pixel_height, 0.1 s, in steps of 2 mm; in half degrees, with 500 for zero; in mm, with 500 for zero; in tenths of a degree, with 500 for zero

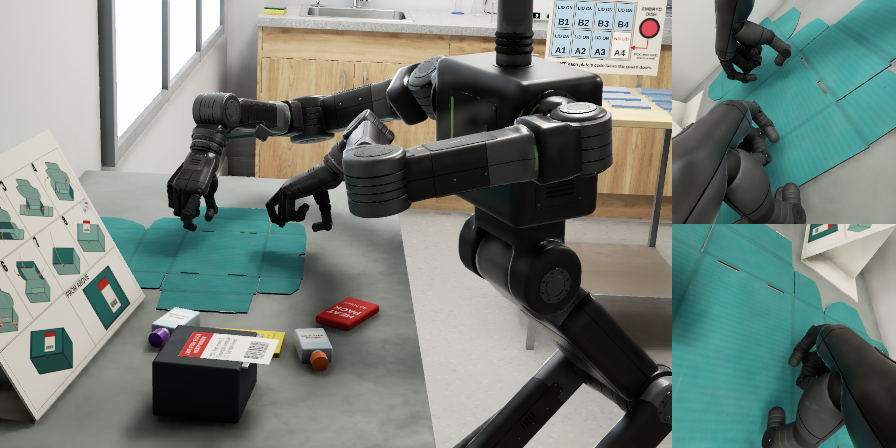R -222 610 1861, 2 100 3, -34 3 -94, 31, tips 16 15 107, 16 78 108, 6 44 74, -10 40 66, -21 39 59. L -43 604 1845, -8 100 -1, 100 8 0, 31, tips 16 -15 107, 16 -78 108, 6 -44 74, -10 -40 66, -22 -39 60. Base. Camera 1490, 1 30 95, 100 -4 0

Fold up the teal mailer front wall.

R199237431500500500500t500500500i500500500m500500500r500500501l500500500 L299240433500500500500t500500500i500500500m500500500r500500500l501500500 B500500500
